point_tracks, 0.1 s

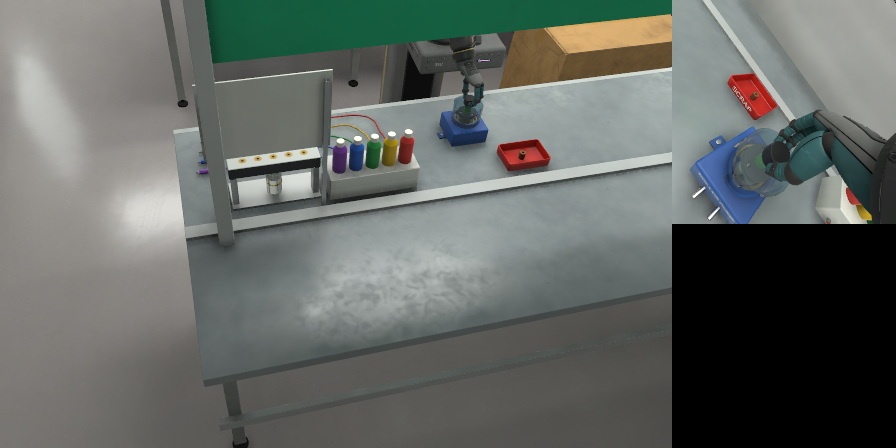R 388 -361 1863, -3 67 74, 43 68 -60, 23, tips 11 20 104, 21 56 105, 4 56 105. Base. Camera 1249, 3 -67 -74
0: (477.1, 62.7, 1.774)
1: (464.8, 94.1, 1.876)
2: (473.1, 102.5, 1.850)
3: (0.011, 0.020, 0.104)
4: (0.021, 0.056, 0.105)
5: (0.004, 0.056, 0.105)
base: (0.000, 0.000, 0.000)

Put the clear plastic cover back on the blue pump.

0: (477.0, 62.9, 1.775)
1: (467.0, 95.4, 1.874)
2: (470.4, 101.3, 1.855)
3: (0.015, 0.046, 0.095)
4: (0.018, 0.043, 0.101)
5: (0.004, 0.042, 0.099)
